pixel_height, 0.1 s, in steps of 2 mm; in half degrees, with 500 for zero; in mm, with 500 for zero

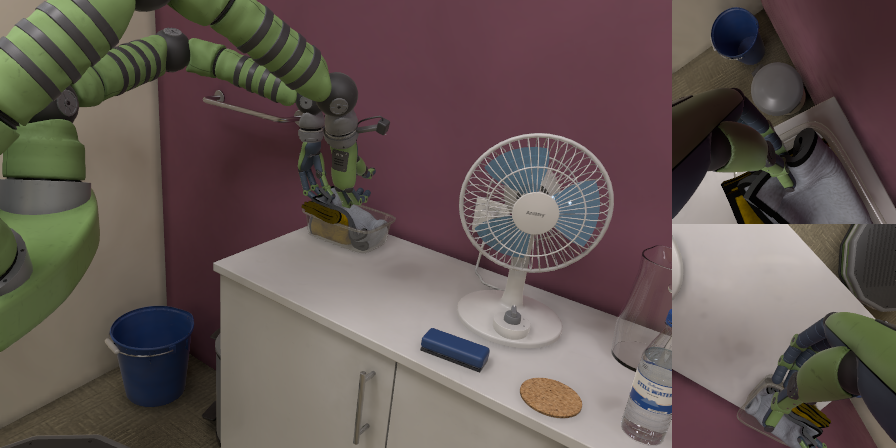R 93 395 1214, 43 46 78, -28 89 -37, 32, tips 15 17 147, 23 64 144, 6 64 144. L 22 529 1492, 54 77 -34, 61 -63 -47, 9, tips 10 -35 145, 16 -55 146, 6 -61 142. Camera 1429, 3 38 93, 100 -7 0

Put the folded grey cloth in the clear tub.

R366180517500500500501t500500500i500500500m500500500 L327192451500500499491t507471495i503526488m500504498
